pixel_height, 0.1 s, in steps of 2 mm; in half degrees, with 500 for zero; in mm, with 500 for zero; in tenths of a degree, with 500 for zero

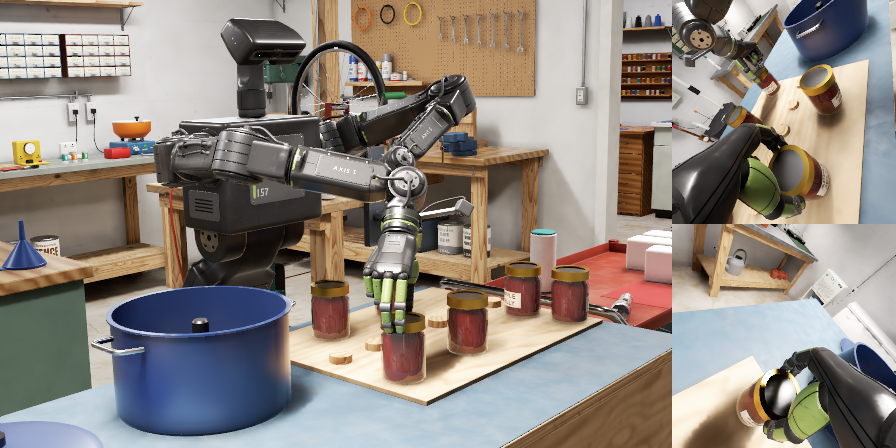R 95 396 1351, 0 100 0, -32 0 -95, 65, tips 15 7 125, 24 87 126, 6 87 125, -9 40 59, -21 40 54. L 107 395 1719, 0 100 1, -2 -1 100, 65, tips 16 -7 124, 24 -88 125, 7 -87 125, -9 -40 59, -21 -40 53. Base. Camera 1383, 0 17 98, 100 3 0

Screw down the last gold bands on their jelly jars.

R400318493500529500485t502510500i500494500m500495500r500501498l500501498 L394267493500528501485t498490499i500507500m500505500r500499498l500499499 B500500500
